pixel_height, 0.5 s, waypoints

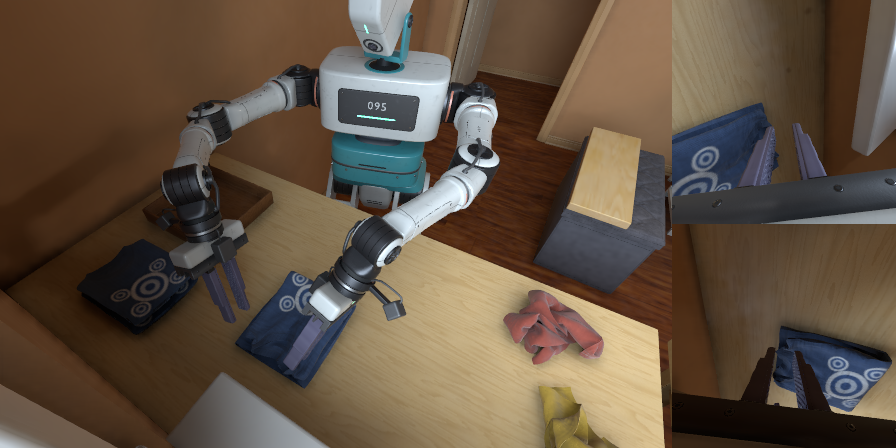R -195 592 354, 19 92 -34, 50 21 84, 27. L -68 594 263, -50 80 -33, -42 -56 -72, 26. Base. Camera 690, 0 71 70, 100 0 0

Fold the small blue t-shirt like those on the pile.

R251312098500495500500 L317354096500495500500 B508500465
